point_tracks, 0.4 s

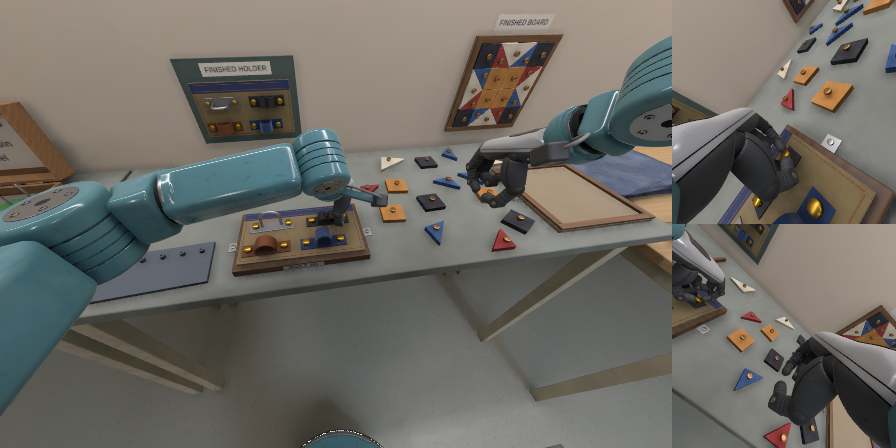R 253 -47 395, 0 70 72, -15 -71 69, 4, tips 18 33 107, 18 61 108, 6 44 74. L 12 -15 506, 0 70 72, -16 71 -69, 3, tips 18 -34 106, 18 -59 107, 6 -44 63. Base. Head -9 46. Camera 382, 0 -70 -72
0: (518.6, 128.3, 0.309)
1: (482.6, 200.9, 0.386)
2: (474.4, 192.2, 0.403)
3: (0.018, 0.033, 0.107)
4: (0.018, 0.061, 0.108)
5: (0.006, 0.044, 0.074)
10: (341.5, 170.2, 0.420)
11: (339.7, 219.8, 0.498)
12: (341.2, 212.8, 0.514)
13: (0.018, -0.034, 0.106)
14: (0.018, -0.059, 0.107)
15: (0.006, -0.044, 0.063)
base: (0.000, 0.000, 0.000)
head: (-0.153, 0.798)

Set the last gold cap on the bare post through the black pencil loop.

0: (518.5, 128.4, 0.309)
1: (482.5, 200.9, 0.386)
2: (474.4, 192.4, 0.403)
4: (0.018, 0.060, 0.108)
5: (0.006, 0.043, 0.074)
10: (341.9, 171.7, 0.422)
11: (340.0, 221.3, 0.499)
12: (341.6, 213.4, 0.517)
13: (0.018, -0.031, 0.107)
14: (0.018, -0.060, 0.107)
